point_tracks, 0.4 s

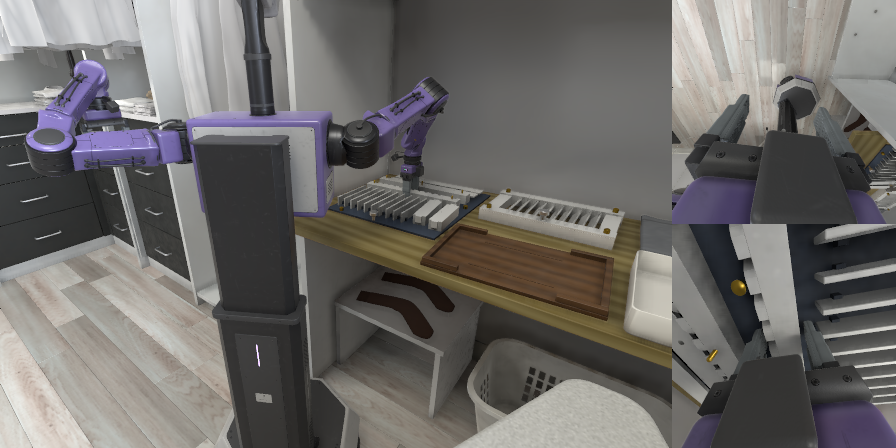R 300 -124 1497, 3 92 40, -63 33 -71, 55. L -698 -231 1155, 2 92 40, 74 -28 61, 94. Base. Camera 528, -2 -92 -40
0: (411.1, 162.9, 1.449)
1: (413.9, 189.7, 1.523)
2: (404.8, 194.7, 1.470)
10: (99.7, 108.3, 1.107)
11: (130.0, 145.6, 1.190)
12: (89.3, 151.5, 1.120)
base: (0.000, 0.000, 0.000)

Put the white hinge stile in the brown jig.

0: (411.2, 162.9, 1.448)
1: (412.5, 190.4, 1.514)
2: (406.3, 193.8, 1.479)
10: (99.6, 108.3, 1.107)
11: (130.0, 145.6, 1.190)
12: (89.3, 151.5, 1.121)
base: (0.000, 0.000, 0.001)
